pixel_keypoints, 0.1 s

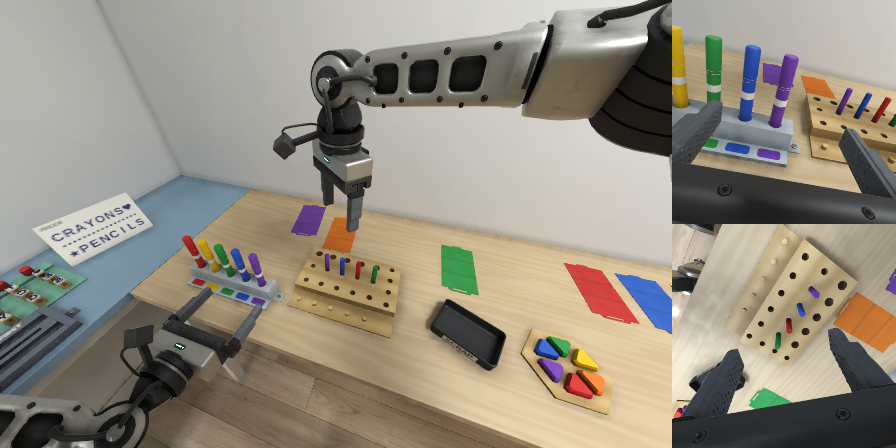R 7 -24 420, 0 76 64, -49 -56 67, 80. L -211 157 447, 31 -50 81, 95 20 -24, 110. Base. Head 5 40. Camera 515, 0 -76 -64

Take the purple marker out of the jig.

R503410551510510578495484510 L342705501 B500500500
